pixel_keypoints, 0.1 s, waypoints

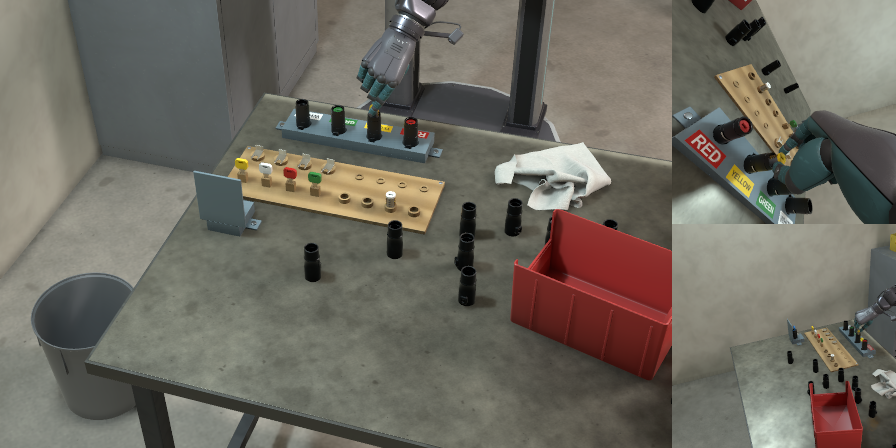R 72 -218 1934, -36 69 63, -30 55 -77, 0, tips 15 39 121, 16 66 123, 7 32 71, -8 28 64, -17 31 57. Base. Camera 1192, -3 -75 -66

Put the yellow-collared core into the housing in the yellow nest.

R564245500540318502537327500t501509497i500491498m500500500r500500499l501500501 B501500500
